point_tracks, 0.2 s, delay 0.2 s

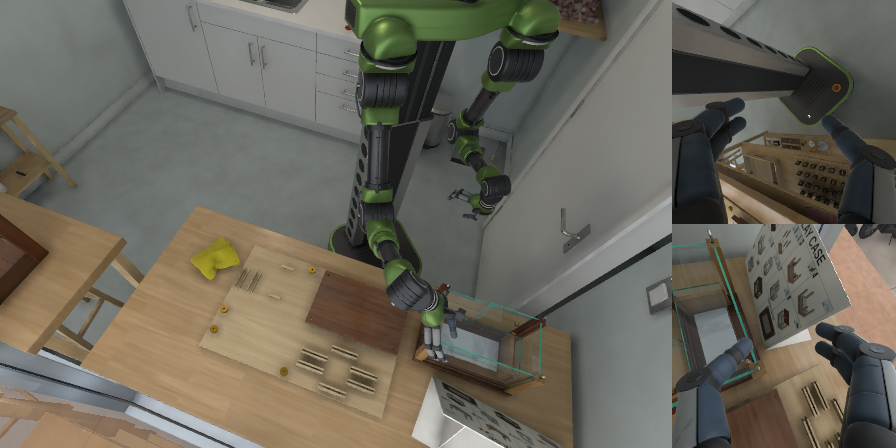R 290 315 914, 38 88 29, -59 47 -65, 69, tips 0 -44 145, 12 42 147, -12 43 147. L 492 -71 1399, -39 1 92, 61 75 25, 85, tips 0 52 146, 12 -50 146, -12 -50 147. Base. Camera 2038, 6 -55 -83
0: (432.3, 306.4, 0.880)
1: (452.5, 332.2, 0.944)
2: (439.3, 356.0, 0.885)
3: (0.000, -0.044, 0.145)
4: (0.012, 0.042, 0.147)
5: (-0.012, 0.043, 0.147)
10: (481.6, 203.4, 1.289)
11: (465.2, 215.0, 1.413)
12: (451.5, 195.0, 1.386)
13: (0.000, 0.052, 0.146)
14: (0.012, -0.050, 0.146)
15: (-0.012, -0.050, 0.147)
base: (0.000, 0.000, 0.000)

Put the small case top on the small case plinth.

0: (432.6, 306.7, 0.880)
1: (452.9, 332.4, 0.944)
2: (439.6, 356.4, 0.885)
4: (0.012, 0.043, 0.147)
10: (481.9, 203.6, 1.289)
11: (465.4, 215.2, 1.413)
12: (451.6, 195.1, 1.386)
13: (0.000, 0.052, 0.145)
14: (0.012, -0.051, 0.146)
15: (-0.012, -0.051, 0.146)
base: (-0.018, 0.000, -0.088)
